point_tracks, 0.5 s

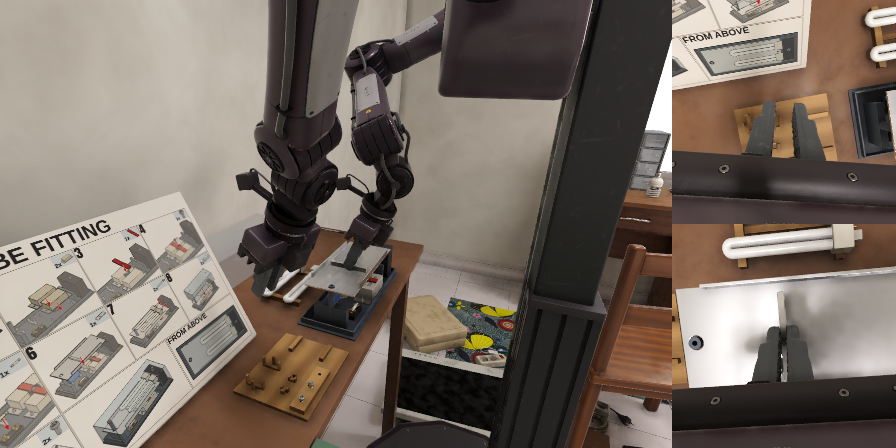R 30 80 793, -37 80 47, 41 -31 86, 5. L -112 96 595, -35 75 56, 63 -26 74, 15. Base. Camera 454, 2 -94 -35
0: (373.1, 214.8, 0.737)
1: (346.9, 263.7, 0.782)
2: (351.4, 258.9, 0.804)
10: (284.9, 227.0, 0.527)
11: (272.2, 279.7, 0.608)
12: (255.2, 288.1, 0.582)
base: (0.000, 0.000, 0.000)

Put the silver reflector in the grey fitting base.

0: (372.6, 229.3, 0.747)
1: (347.2, 276.3, 0.795)
2: (350.8, 272.2, 0.812)
10: (285.0, 226.9, 0.528)
11: (272.3, 279.6, 0.608)
12: (255.2, 288.0, 0.582)
base: (0.000, 0.000, -0.001)
